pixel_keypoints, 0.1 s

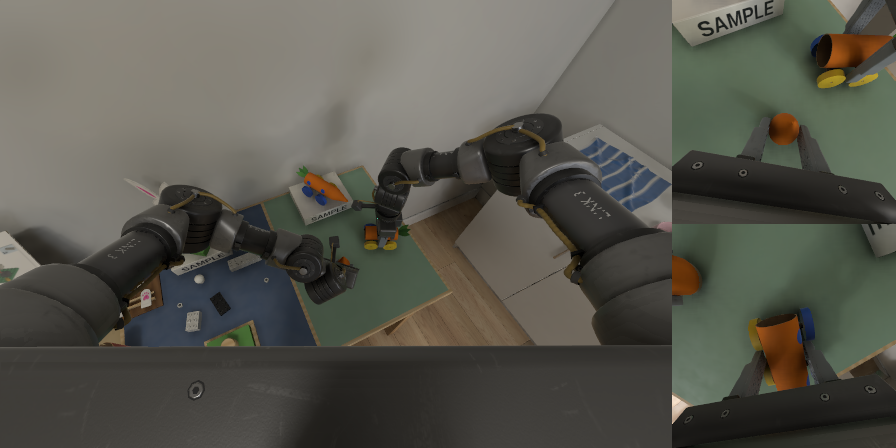R 140 36 837, 0 53 85, 2 -85 53, 53. L 20 123 791, 21 -4 98, 94 28 -19, 38. Base. Head 0 58. Camera 770, 0 -52 -85

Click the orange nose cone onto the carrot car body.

R549485502544531502542501502 L494563489514555487499551490 B500500500
